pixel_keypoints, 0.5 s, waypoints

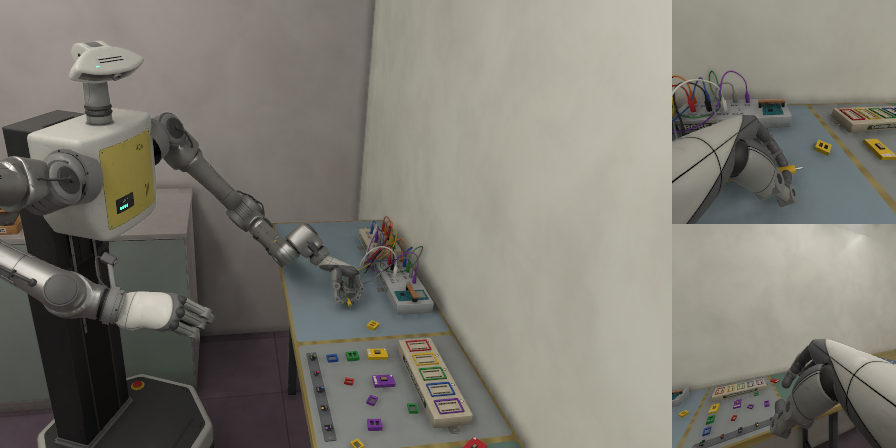R -254 184 1037, 53 43 73, 83 -11 -54, 8, tips 17 33 122, 19 68 124, 7 46 80, -11 44 71. L 37 228 1590, 13 97 -20, -96 7 -27, 0, tips 18 -40 122, 19 -60 123, 7 -47 73, -11 -44 65. Base. Camera 901, 5 -90 -42

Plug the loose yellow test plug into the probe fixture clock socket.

R316612500361644498370644501t500500501m500500500r500500500 L506548496509610496515609496t501491497i501508496m500499495r500499496 B500500500
